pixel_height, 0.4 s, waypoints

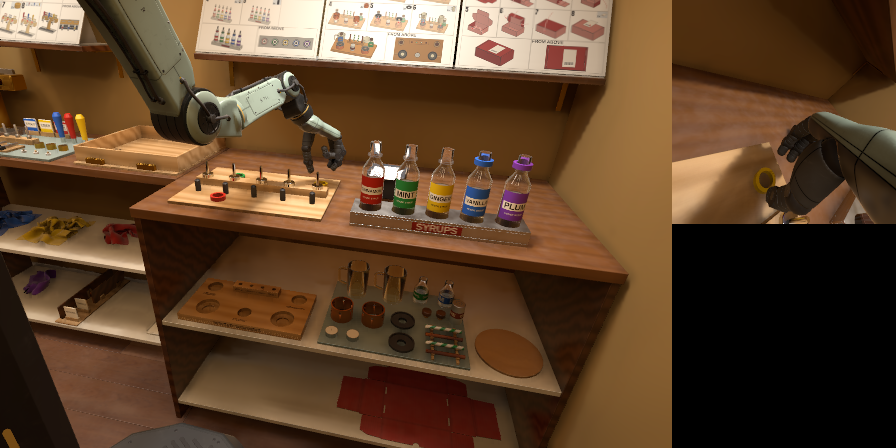R -27 360 1108, 3 100 1, 87 -3 49, 51, tips 19 21 149, 31 91 150, 8 91 150, -13 49 80. Base. Camera 439, 2 45 89, 100 -4 0

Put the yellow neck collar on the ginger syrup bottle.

R320179029500500500499t500500500r500500499 B500500500
